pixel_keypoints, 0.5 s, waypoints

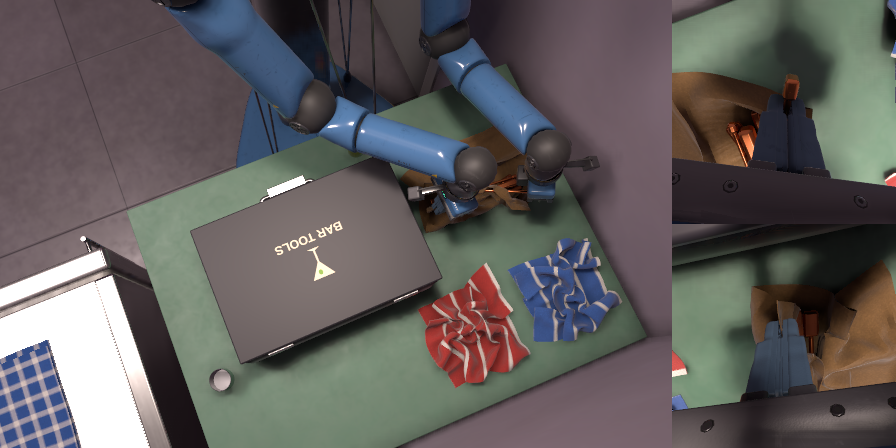R 218 -36 1305, -11 27 96, -38 -90 21, 2. L 424 -68 1325, 20 28 94, -11 96 -26, 5. Base. Camera 1339, 0 -22 -97

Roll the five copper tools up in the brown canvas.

R631468498617498499614488498 L704421500698457500698445499 B500500500
